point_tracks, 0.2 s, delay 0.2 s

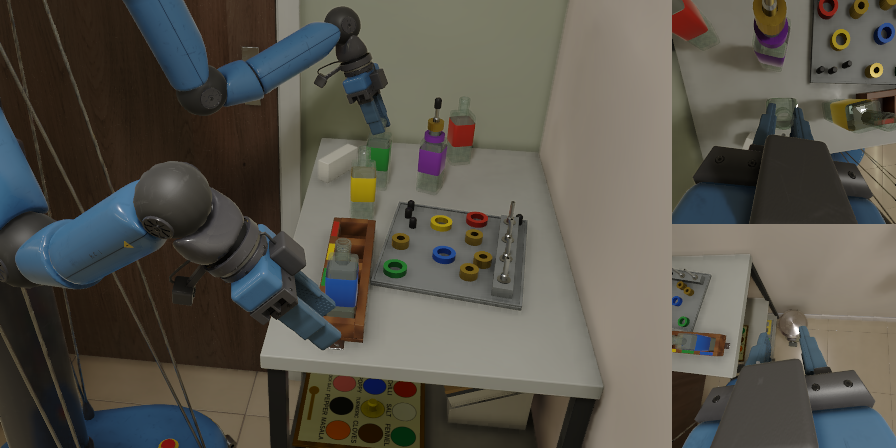R -15 109 816, 65 59 48, 12 54 -83, 42. L 94 -212 1552, 37 86 35, -40 49 -78, 24. Base. Camera 807, 2 -84 -54
0: (246.4, 258.8, 0.759)
1: (318.6, 302.2, 0.842)
2: (324.4, 338.1, 0.790)
10: (359.1, 72.0, 1.509)
11: (375.3, 128.2, 1.534)
12: (382.5, 120.4, 1.569)
base: (0.000, 0.000, 0.000)

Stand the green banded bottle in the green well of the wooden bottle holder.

0: (246.3, 258.9, 0.759)
1: (318.6, 302.2, 0.842)
2: (324.4, 338.1, 0.790)
10: (362.8, 60.1, 1.488)
11: (380.3, 116.1, 1.518)
12: (385.4, 110.7, 1.542)
